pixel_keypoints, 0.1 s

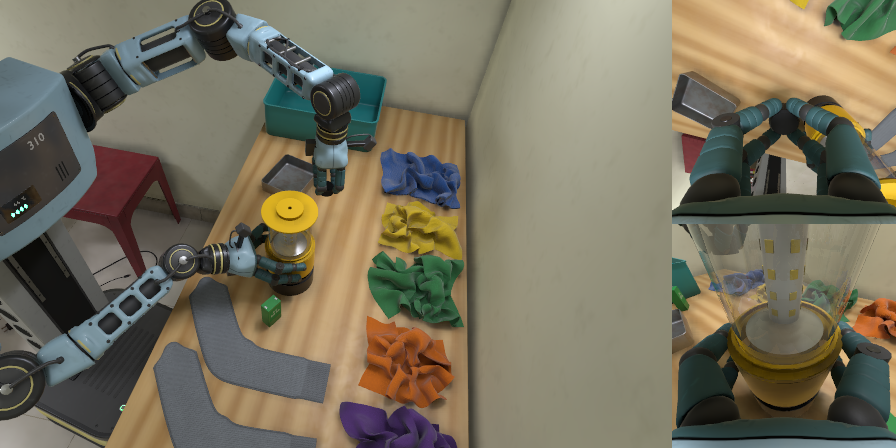R -101 57 940, 87 -7 50, 39 72 -58, 97, tips 18 -56 131, 19 58 131, -19 57 132, -19 -56 131. L -20 -82 958, -9 65 75, 16 75 -64, 3, tips 19 10 130, 19 -10 130, -19 -11 130, -19 11 130. Base. Camera 847, 8 -65 -75

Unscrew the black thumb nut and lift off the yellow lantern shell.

R394525455444490455460546461t500535500i501453498m501455497r501542498 L500422556495485554495476549t499494497i500510495m500511495r500488495 B500500500
